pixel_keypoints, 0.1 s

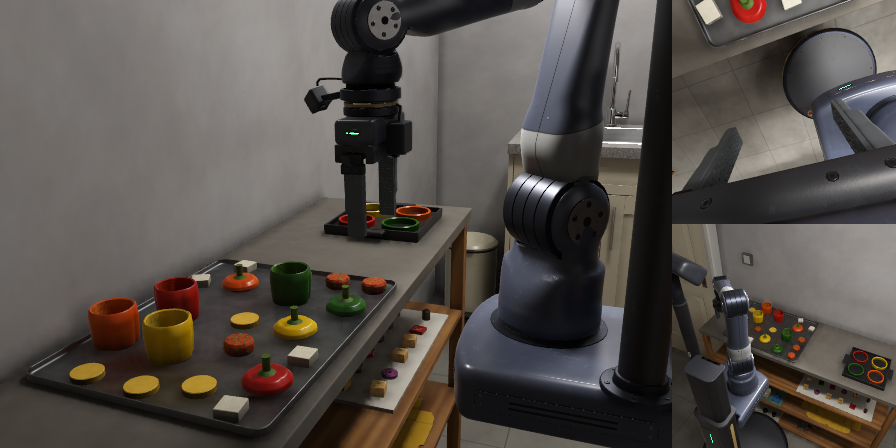R 45 -11 775, 4 96 27, 41 -26 87, 92. Base. Camera 461, -3 -96 -28

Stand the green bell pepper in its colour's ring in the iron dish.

R517351565502508567535474559 B500500500
